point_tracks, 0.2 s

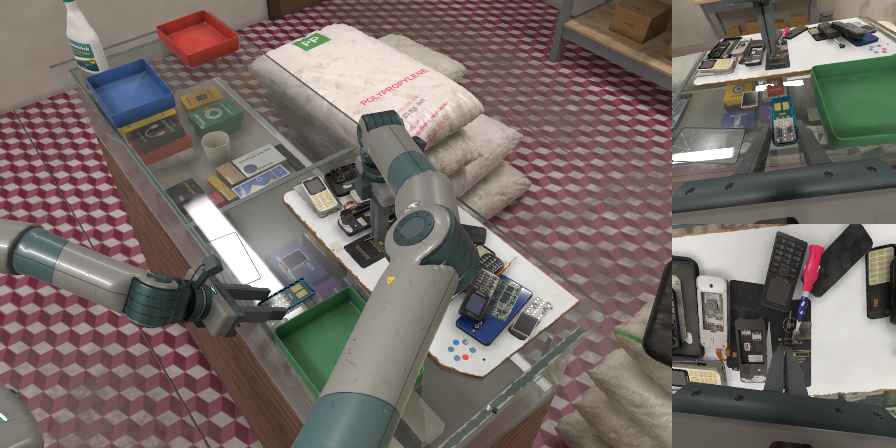R 89 19 1247, 4 69 72, 37 66 -65, 3. L -123 150 1138, 62 12 77, 60 56 -57, 46. Camera 934, -4 -69 -72
0: (378.9, 189.5, 1.161)
1: (375.7, 228.6, 1.255)
2: (380.5, 236.1, 1.240)
10: (220.4, 301.2, 1.045)
11: (279.1, 314.2, 1.119)
12: (260.3, 291.8, 1.157)

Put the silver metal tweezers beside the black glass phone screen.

0: (376.8, 186.9, 1.153)
1: (373.7, 226.0, 1.248)
2: (379.0, 234.3, 1.231)
10: (221.7, 302.3, 1.049)
11: (278.3, 313.8, 1.127)
12: (262.4, 294.8, 1.159)
